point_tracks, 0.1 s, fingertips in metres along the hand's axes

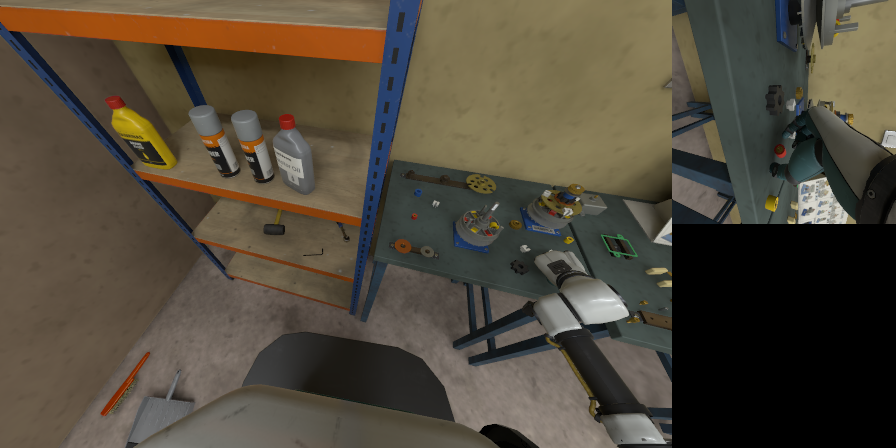R 611 140 632, 69 33 64, -16 -79 59, 28, tips 14 18 125, 15 77 126, 7 43 74, -10 40 66, -21 39 60. Base. Head 9 51. Camera 604, -1 -61 -79
0: (547.9, 263.6, 0.555)
1: (557.9, 280.7, 0.618)
2: (545.5, 265.1, 0.646)
3 thumb: (0.014, 0.018, 0.125)
4 index: (0.015, 0.077, 0.126)
5 middle: (0.007, 0.043, 0.074)
6 ring: (-0.010, 0.040, 0.066)
7 little: (-0.021, 0.039, 0.060)
base: (0.000, 0.000, 0.000)
head: (0.154, 0.885)

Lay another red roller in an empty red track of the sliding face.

0: (552.3, 254.5, 0.555)
1: (557.5, 279.2, 0.616)
2: (550.7, 263.6, 0.640)
3 thumb: (0.016, 0.018, 0.125)
4 index: (0.016, 0.072, 0.126)
